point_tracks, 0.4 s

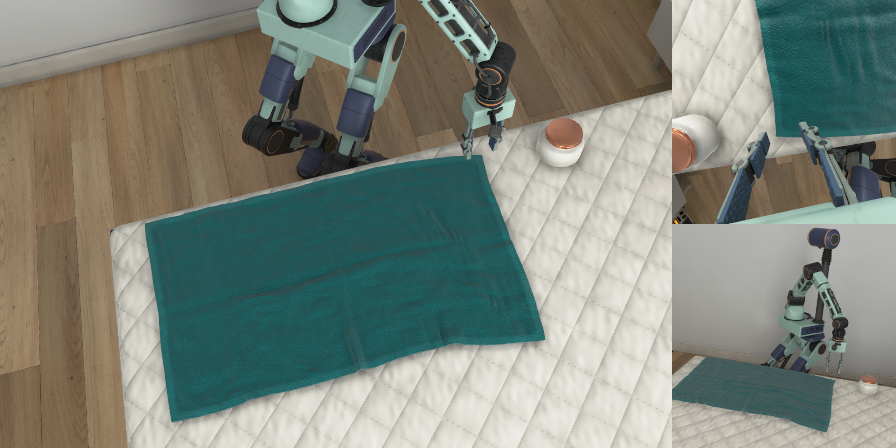R 338 -182 1577, 8 48 88, -95 31 -8, 53. Camera 2039, -8 -48 -88
0: (485.5, 113.4, 1.472)
1: (494.2, 140.4, 1.580)
2: (465.1, 149.8, 1.574)

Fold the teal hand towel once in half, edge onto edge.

0: (488.4, 119.1, 1.497)
1: (495.2, 147.2, 1.604)
2: (465.6, 153.6, 1.599)
